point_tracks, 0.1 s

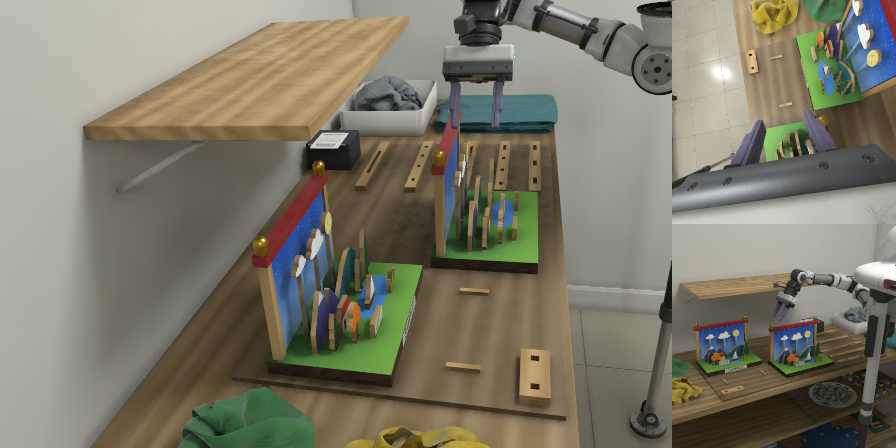R 228 -169 1036, -7 100 -6, -96 -5 28, 54. Base. Camera 635, -9 -89 -45
0: (478.2, 48.8, 1.044)
1: (496.9, 120.4, 1.026)
2: (451.3, 120.1, 1.047)
base: (0.000, 0.000, 0.000)

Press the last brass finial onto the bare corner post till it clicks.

done
